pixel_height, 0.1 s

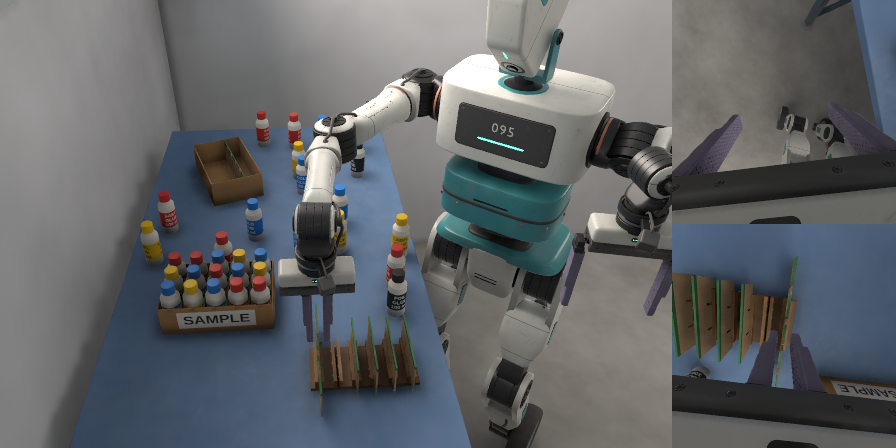R -32 814 757, 0 100 0, -100 0 -7, 20. L 467 706 730, 0 100 0, -99 0 17, 128. Base. Camera 919, 0 60 80, 100 0 0

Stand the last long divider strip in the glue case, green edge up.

R317334100 L606300214 B500500500
